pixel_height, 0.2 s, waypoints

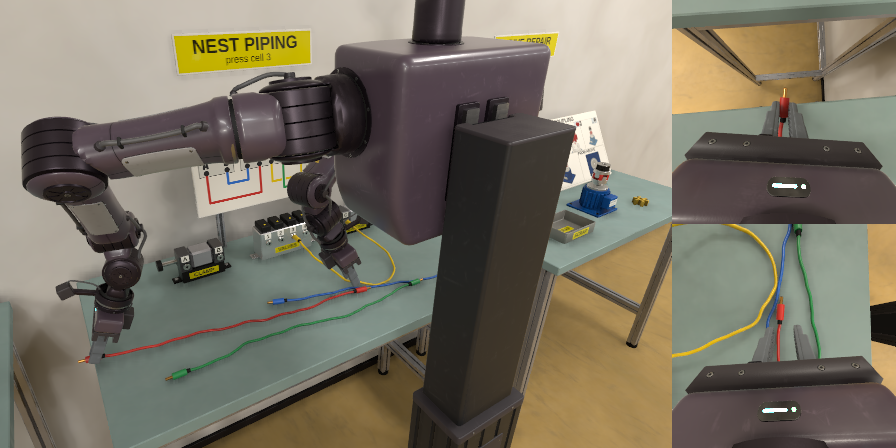R 42 638 953, 33 92 23, 50 3 -86, 27. L -486 667 709, -39 91 -17, -39 1 92, 12. Base. Camera 702, 0 46 89, 100 -1 0

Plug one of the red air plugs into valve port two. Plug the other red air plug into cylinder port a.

R340280062498501498500 L075362035501497501488 B500500500
